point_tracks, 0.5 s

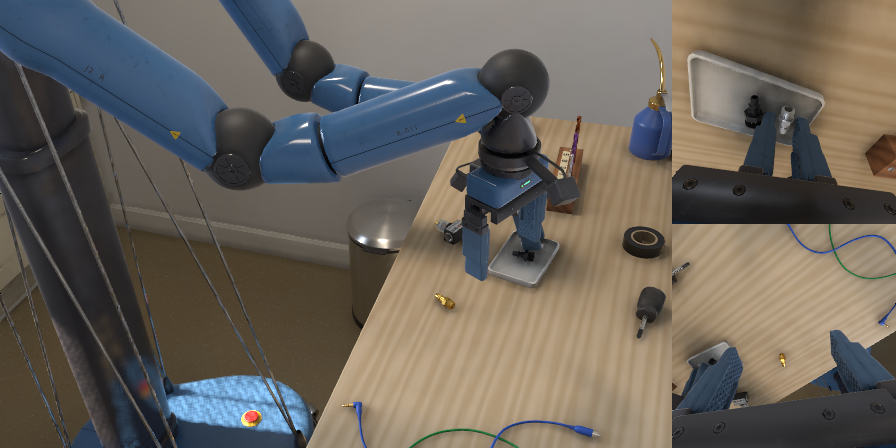R 210 30 916, 9 81 58, -75 44 -49, 94. L 322 22 1197, 35 82 46, 37 -57 74, 21. Camera 769, -6 -81 -59
0: (507.4, 165.6, 0.846)
1: (531.2, 227.1, 0.944)
2: (472.7, 268.5, 0.888)
10: (514.5, 174.0, 1.142)
11: (533.9, 229.0, 1.212)
12: (529.6, 243.5, 1.182)

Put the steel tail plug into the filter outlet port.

0: (507.1, 165.4, 0.846)
1: (530.9, 226.9, 0.944)
2: (472.4, 268.4, 0.888)
10: (515.7, 177.7, 1.146)
11: (535.2, 232.4, 1.215)
12: (530.9, 247.0, 1.185)
